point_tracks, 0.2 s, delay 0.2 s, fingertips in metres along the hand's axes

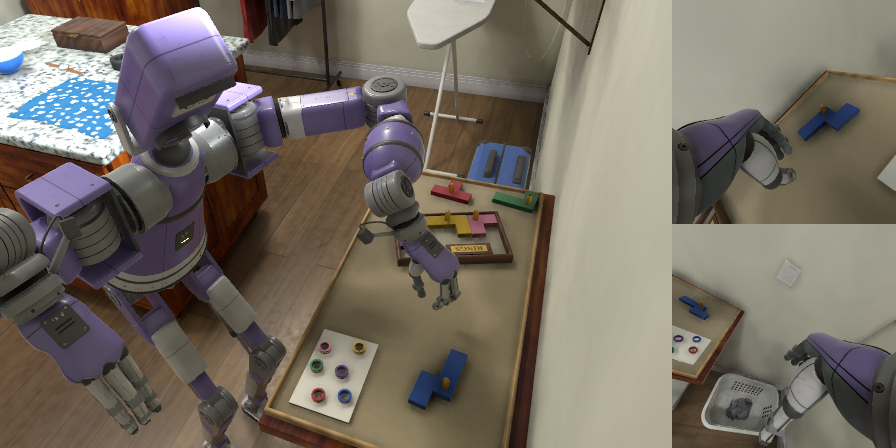R -269 198 632, 5 74 67, 81 36 -47, 96, tips 15 -12 123, 21 106 124, 4 106 125, -13 107 122. L 179 138 965, 5 73 68, -80 -38 47, 20, tips 15 -29 124, 24 -65 126, 7 -64 125, -10 -41 66. Base. Camera 854, -5 -74 -67
0: (82.2, 322.8, 0.553)
1: (91.8, 359.2, 0.660)
2: (148.3, 406.9, 0.605)
3 thumb: (0.015, -0.012, 0.123)
4 index: (0.021, 0.106, 0.124)
5 middle: (0.004, 0.106, 0.125)
6 ring: (-0.013, 0.107, 0.122)
10: (434.2, 251.7, 0.883)
11: (419.9, 290.9, 0.974)
12: (438.7, 300.3, 0.955)
13 thumb: (0.015, -0.029, 0.124)
14 index: (0.024, -0.065, 0.126)
15 middle: (0.007, -0.064, 0.125)
16 ring: (-0.010, -0.041, 0.066)
base: (0.000, 0.000, 0.000)

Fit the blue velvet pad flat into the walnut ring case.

0: (82.1, 323.1, 0.552)
1: (91.7, 359.3, 0.659)
2: (148.2, 407.1, 0.605)
10: (446.6, 289.9, 0.819)
11: (433.7, 325.6, 0.914)
12: (446.9, 342.6, 0.886)
13 thumb: (0.015, -0.030, 0.124)
